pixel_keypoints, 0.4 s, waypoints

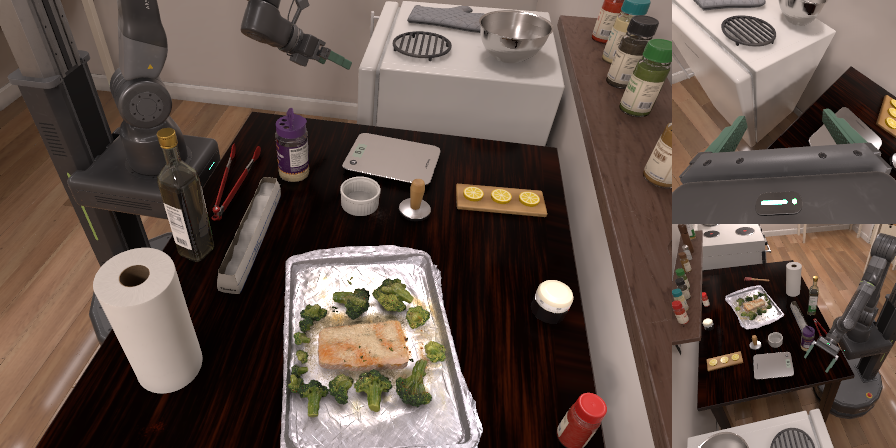R -6 -418 1332, 76 20 62, 53 35 -77, 110. Base. Camera 786, 0 -73 -68

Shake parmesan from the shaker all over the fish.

R446232503482254490493276485 B500500500
